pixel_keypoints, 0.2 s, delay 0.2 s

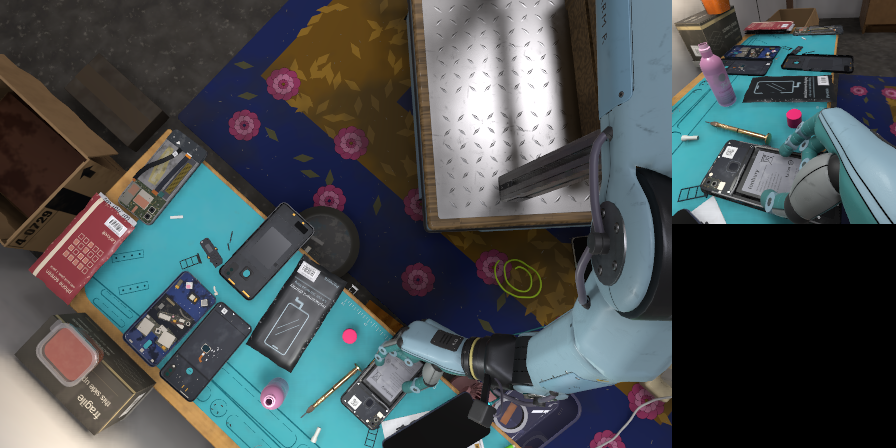R 92 235 846, -43 57 69, -72 -68 11, 27, tips 15 16 124, 15 73 125, 6 45 63, -10 43 56, -22 42 51. Camera 892, -2 -12 -99

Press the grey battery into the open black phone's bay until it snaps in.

R599671500568736500545701500t500501500i500504500m500499509r500498508l501497507
